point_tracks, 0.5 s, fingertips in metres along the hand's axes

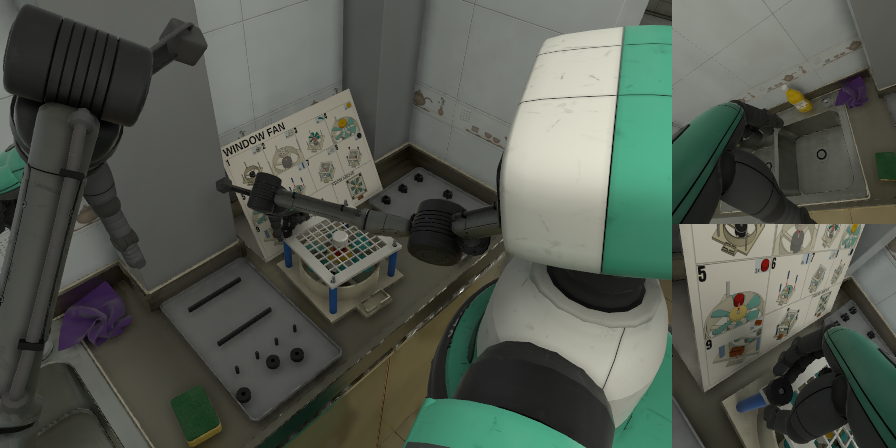R -117 13 1168, -3 73 69, 35 -64 69, 31, tips 15 24 124, 23 69 125, 6 70 125, -10 40 66, -21 39 60. L -231 9 474, 0 73 69, 87 34 -35, 96, tips 15 12 123, 21 -106 124, 4 -106 125, -13 -107 122, -28 -104 102. Base. Camera 1719, 1 -73 -69
0: (281.5, 188.1, 1.086)
1: (279.2, 236.0, 1.151)
2: (288.4, 221.7, 1.186)
3 thumb: (0.015, 0.024, 0.124)
4 index: (0.023, 0.069, 0.125)
5 middle: (0.006, 0.070, 0.125)
6 ring: (-0.010, 0.040, 0.066)
7 little: (-0.021, 0.039, 0.060)
10: (34.3, 120.2, 0.391)
11: (132.0, 254.8, 0.453)
12: (44.1, 211.6, 0.494)
13 thumb: (0.015, 0.012, 0.123)
14 index: (0.021, -0.106, 0.124)
15 middle: (0.004, -0.106, 0.125)
16 ring: (-0.013, -0.107, 0.122)
17 little: (-0.028, -0.104, 0.102)
base: (0.000, 0.000, 0.000)

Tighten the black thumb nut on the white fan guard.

0: (282.0, 188.1, 1.085)
1: (285.4, 236.7, 1.149)
2: (283.3, 221.4, 1.186)
4 index: (0.023, 0.070, 0.125)
5 middle: (0.006, 0.069, 0.125)
10: (35.0, 119.9, 0.391)
11: (132.5, 254.6, 0.453)
12: (44.6, 211.4, 0.494)
